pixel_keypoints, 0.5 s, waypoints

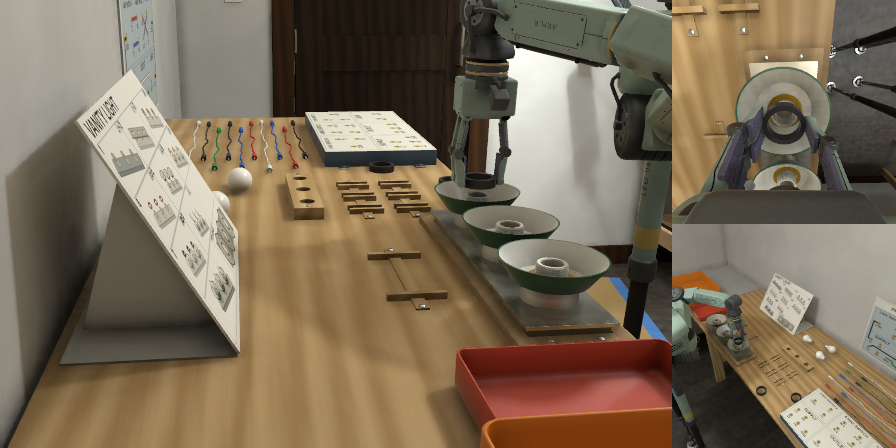R 224 -80 1194, -2 95 32, 100 -1 9, 51. Base. Camera 1253, 1 -95 -31

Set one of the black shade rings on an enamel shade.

R647314502621428502660427502 B500500500
